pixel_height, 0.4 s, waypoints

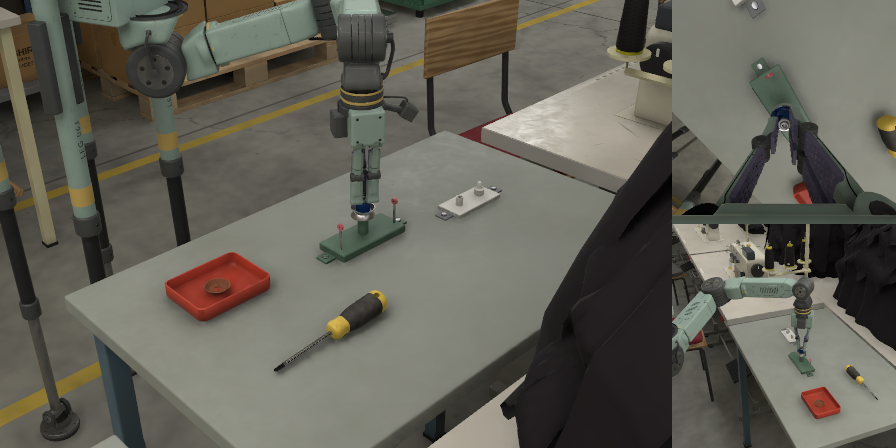R 29 631 1194, 0 100 0, 21 0 -98, 13. Base. Camera 725, -1 50 86, 100 2 0

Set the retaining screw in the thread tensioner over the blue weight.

R362189093500607500496 B500500500
